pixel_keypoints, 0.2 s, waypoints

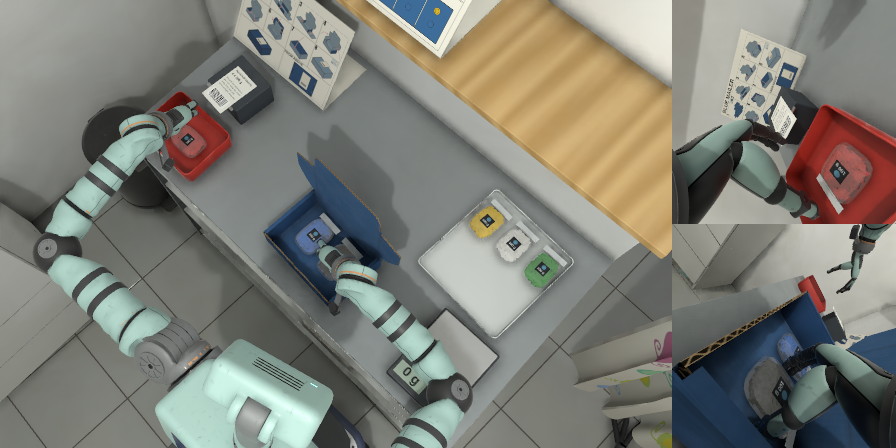R -2 89 1544, 18 16 97, -68 -70 24, 74, tips 12 -4 104, 17 83 106, 3 82 106. L -364 -235 1557, -22 3 97, -69 70 -18, 76, tips 13 5 104, 18 -83 105, 3 -84 105. Base. Camera 1511, -3 -32 -95

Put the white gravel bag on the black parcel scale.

R488543492511573493486533492t500500500i500500500m500500500 L345335500329371500361328500t500500500i500500500m500500500 B500500500
